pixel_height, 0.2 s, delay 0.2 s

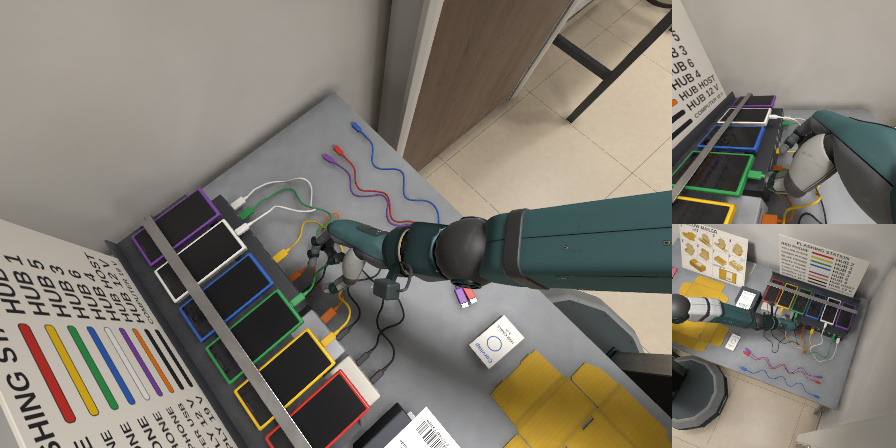R -51 541 96, -56 71 -43, -48 14 87, 19, tips 16 22 123, 16 69 124, 6 44 73. Base. Camera 719, -5 95 31, 100 5 0

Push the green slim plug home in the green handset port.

R318274171504496500507t500499501i499503501m500500501 B500500500
